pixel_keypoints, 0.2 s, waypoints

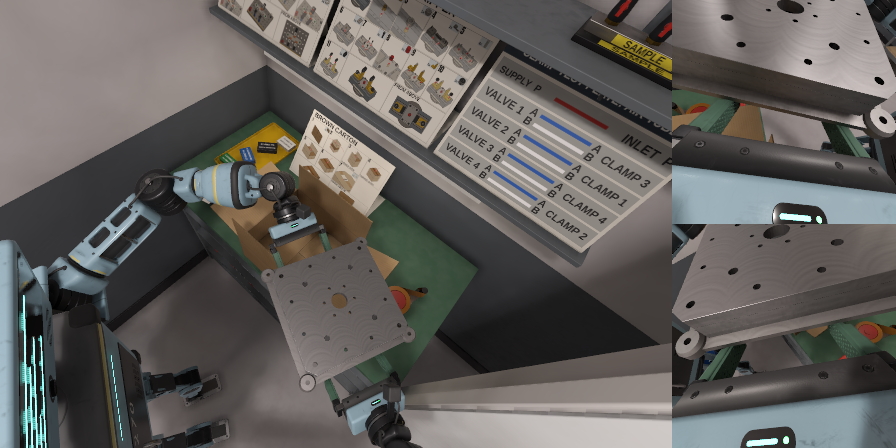R 34 302 687, -39 -46 80, 92 -28 29, 110. L -69 103 789, 34 93 11, -88 36 -30, 110. Base. Camera 2038, 11 -49 -87

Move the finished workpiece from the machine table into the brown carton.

R539781484484722486538682483 L453494483446579482494546480 B500500529
